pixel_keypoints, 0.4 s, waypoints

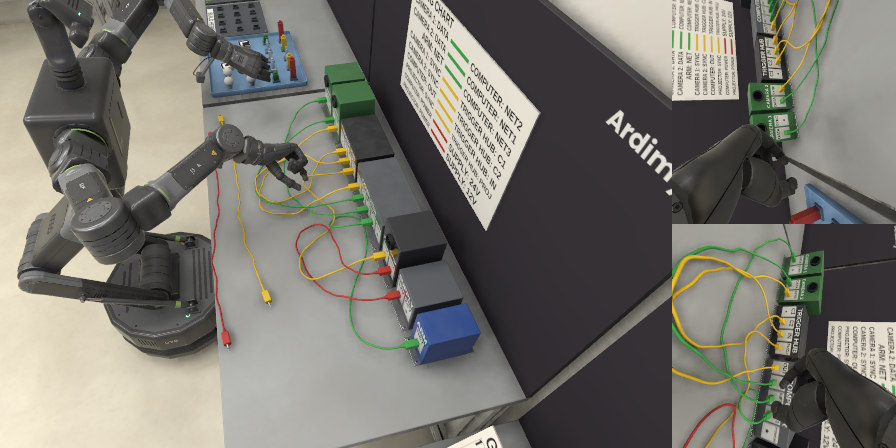R -90 -109 1079, 62 70 34, 44 -68 59, 10, tips 15 29 124, 15 65 125, 6 44 74, -10 40 66, -21 39 59. L -236 -477 1378, 37 -2 93, -84 -45 32, 10, tips 15 -29 125, 15 -65 126, 6 -43 74, -10 -40 66, -21 -40 59. Base. Camera 1777, 0 -63 -78

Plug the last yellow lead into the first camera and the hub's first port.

R416441439439511429451497431t501500500i500499500m500500499r500500500l500500500 L385283487398296490404297494t500499500i500501500m500500500r500500499l500500500
